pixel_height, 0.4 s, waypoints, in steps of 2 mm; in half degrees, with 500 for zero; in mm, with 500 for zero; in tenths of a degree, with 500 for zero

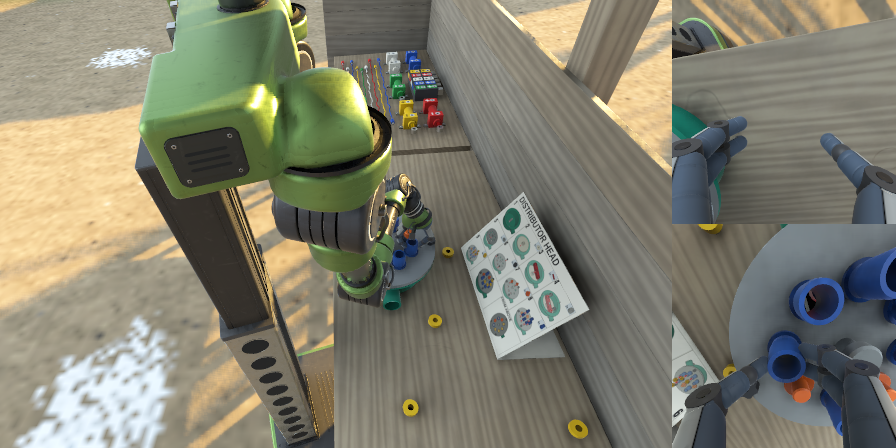R 186 921 784, -2 100 2, -97 -3 24, 29, tips 0 -22 144, 12 23 146, -12 24 146. L 32 955 1101, 0 100 0, 24 0 97, 80, tips 0 49 145, 12 -48 146, -12 -48 146. Base. Camera 1888, -5 72 69, 100 7 0

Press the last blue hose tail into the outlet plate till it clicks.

R411245475499500501485t500536480i500470488m500469487 L360188467500500500501t500501499i500500500m500500500 B500500500
